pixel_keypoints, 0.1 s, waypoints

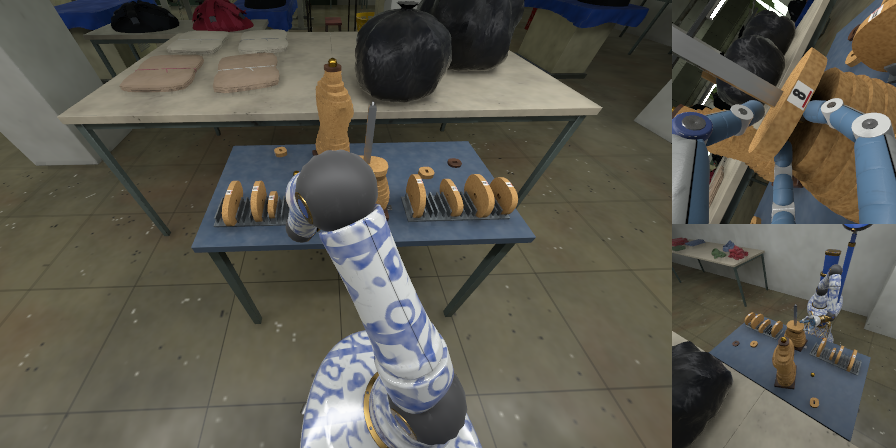R 63 -148 743, 59 -62 52, 4 66 75, 39, tips 0 -28 147, 24 14 146, -24 13 147. Base. Head -7 49. Camera 644, 0 -66 -75

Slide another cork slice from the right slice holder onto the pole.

R493468473519418475518443476t500500500i500500499m500501500 B500500500 E505502
